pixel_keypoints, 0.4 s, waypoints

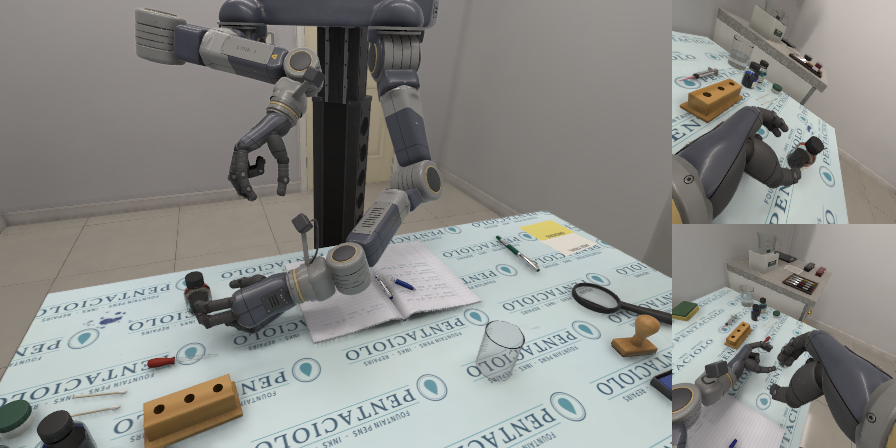R -124 -59 629, 14 98 12, -89 18 -42, 38, tips 15 20 124, 24 73 126, 6 73 125, -10 40 66, -21 39 60. L -206 128 628, -80 10 59, 51 -41 76, 61, tips 15 -9 124, 24 -85 125, 6 -85 125, -10 -40 66, -22 -39 60. Camera 483, 2 -87 -49

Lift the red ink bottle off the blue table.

R418347501446446502411453499t500500500i500500500m500500500r500500500l500500500 L404608564378589552346622563t500500500i500501500m500500500r500500499l500500500
